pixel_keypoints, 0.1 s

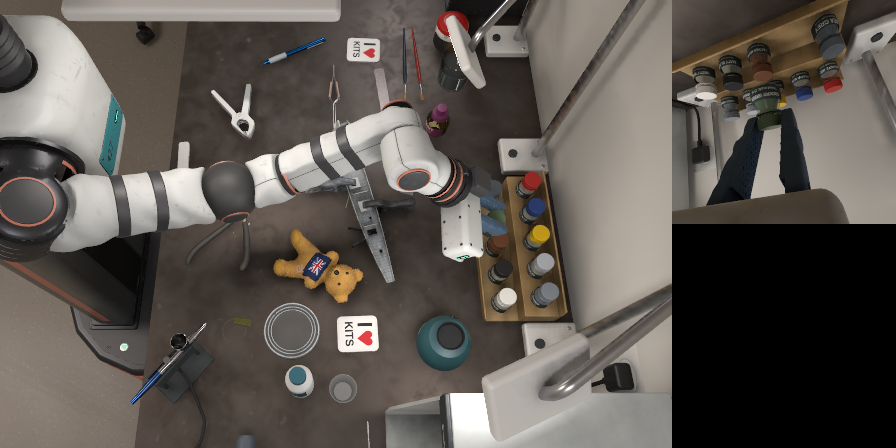R 245 -22 866, 72 29 63, 4 -92 38, 27. Camera 917, 1 -39 -92

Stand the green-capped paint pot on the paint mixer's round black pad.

R603455478649524475652488473
